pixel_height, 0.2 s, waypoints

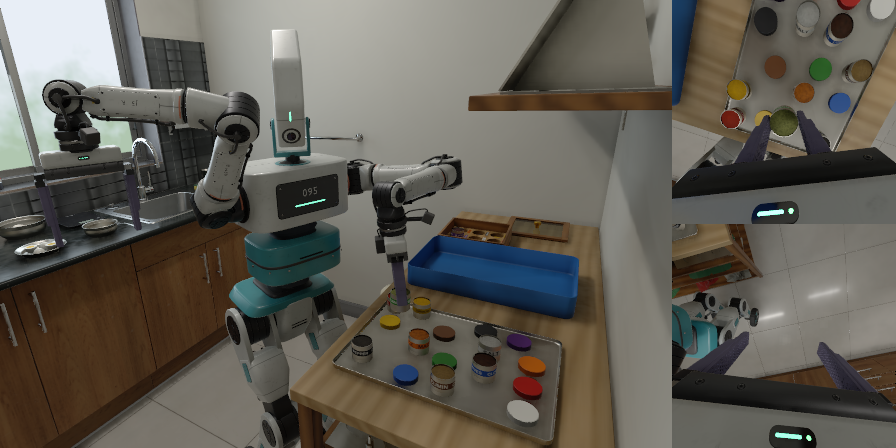R -487 255 756, 0 100 0, -79 0 -61, 128. L 145 487 877, 12 99 -1, -5 0 -100, 49. Base. Camera 614, -1 32 95, 100 3 0

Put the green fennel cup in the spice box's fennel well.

R099230359500500500500 L410284131500497500494 B500500500
